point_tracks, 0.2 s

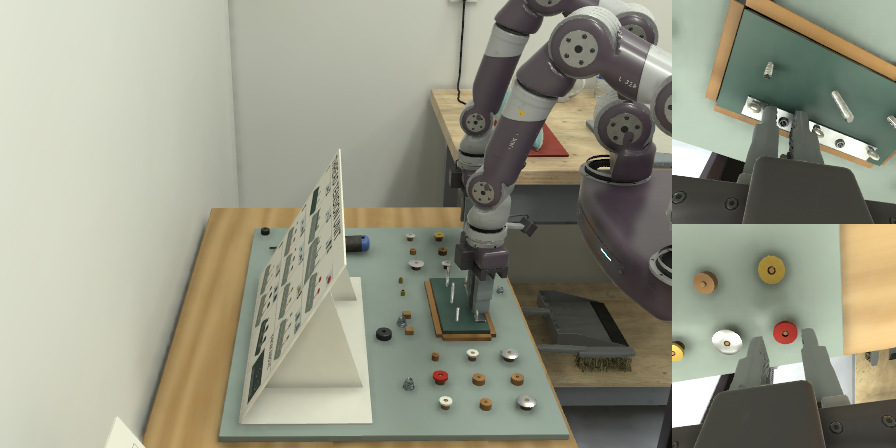R 276 -8 1650, 0 90 44, -1 -44 90, 32. L 248 138 1390, -1 90 44, -25 -43 87, 14. Base. Camera 781, 0 -90 -44
0: (472.8, 165.3, 1.598)
1: (470.1, 224.7, 1.627)
2: (466.2, 213.9, 1.674)
10: (483.6, 240.8, 1.338)
11: (473.2, 296.9, 1.405)
12: (481.1, 306.9, 1.376)
base: (0.000, 0.000, 0.000)

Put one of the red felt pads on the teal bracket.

0: (472.8, 165.3, 1.598)
1: (470.2, 224.7, 1.627)
2: (466.3, 213.9, 1.673)
10: (483.6, 240.7, 1.337)
11: (469.2, 298.0, 1.401)
12: (484.7, 305.7, 1.379)
